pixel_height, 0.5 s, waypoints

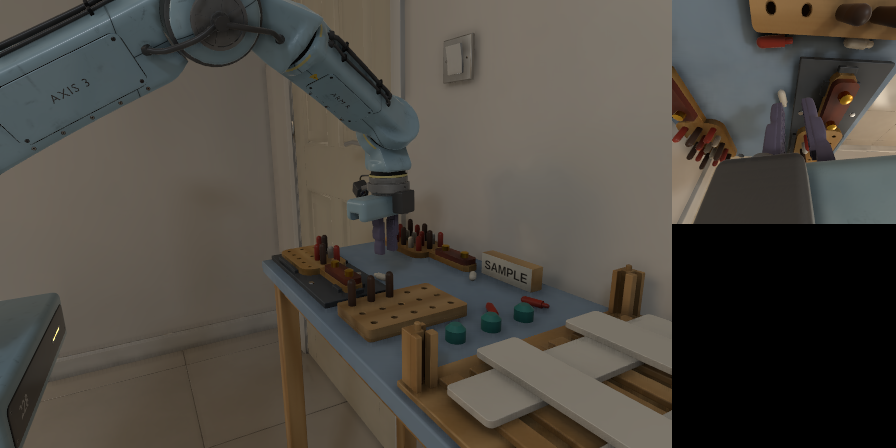R 83 203 698, 1 100 0, -76 0 -64, 18. Base. Camera 278, -1 23 97, 100 4 0

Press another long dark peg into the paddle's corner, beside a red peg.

R391252085500499500500 B500500500
